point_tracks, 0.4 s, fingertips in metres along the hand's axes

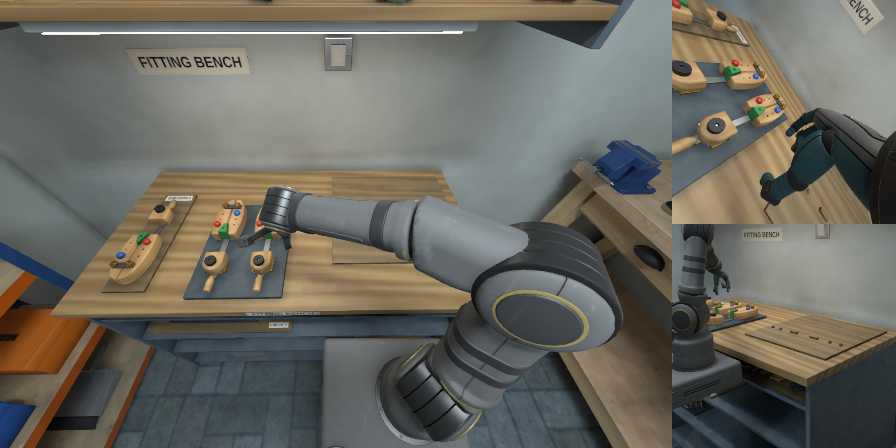R -126 27 571, 0 65 76, -30 -72 62, 40, tips 12 3 98, 12 75 98, 5 36 62. Base. Head 0 49. Camera 626, 0 -65 -76
0: (274.1, 198.2, 0.480)
1: (285.8, 243.5, 0.552)
2: (281.8, 225.0, 0.590)
3 thumb: (0.012, 0.003, 0.098)
4 index: (0.012, 0.075, 0.098)
5 middle: (0.005, 0.036, 0.062)
base: (0.000, 0.000, 0.000)
head: (0.001, 0.862)

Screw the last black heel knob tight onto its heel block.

0: (279.9, 199.2, 0.481)
1: (290.9, 244.0, 0.554)
2: (286.6, 225.7, 0.591)
3 thumb: (0.013, 0.003, 0.097)
